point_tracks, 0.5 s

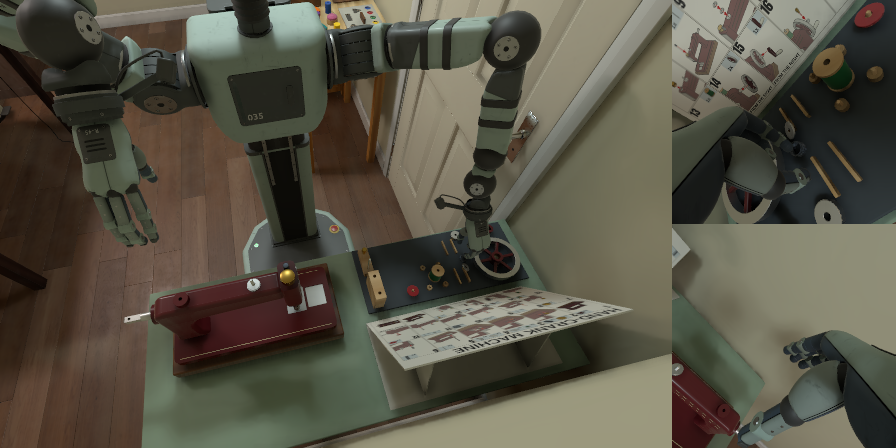R -246 -25 453, 0 53 85, 24 82 -51, 81, tips 13 -10 103, 18 89 104, 3 90 105, -11 90 102. L 338 64 911, -4 39 92, -29 -89 36, 14, tips 13 -21 104, 13 -58 105, 5 -37 62, -8 -34 55. Base. Camera 849, 0 -53 -85
0: (95.0, 136.6, 0.351)
1: (150.4, 175.4, 0.479)
2: (147.2, 236.1, 0.427)
3: (0.013, -0.010, 0.103)
4: (0.018, 0.089, 0.104)
5: (0.003, 0.090, 0.105)
6: (-0.011, 0.090, 0.102)
10: (482.1, 230.3, 0.801)
11: (459.5, 241.2, 0.917)
12: (465.0, 252.8, 0.905)
13: (0.013, -0.021, 0.104)
14: (0.013, -0.058, 0.105)
15: (0.005, -0.037, 0.062)
16: (-0.008, -0.034, 0.055)
base: (0.000, 0.000, 0.000)

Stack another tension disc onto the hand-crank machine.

0: (95.1, 136.3, 0.351)
1: (150.4, 175.3, 0.479)
2: (147.2, 236.0, 0.427)
10: (480.6, 231.9, 0.809)
11: (458.5, 242.5, 0.925)
12: (463.9, 254.1, 0.913)
14: (0.013, -0.058, 0.106)
15: (0.005, -0.036, 0.062)
16: (-0.008, -0.034, 0.056)
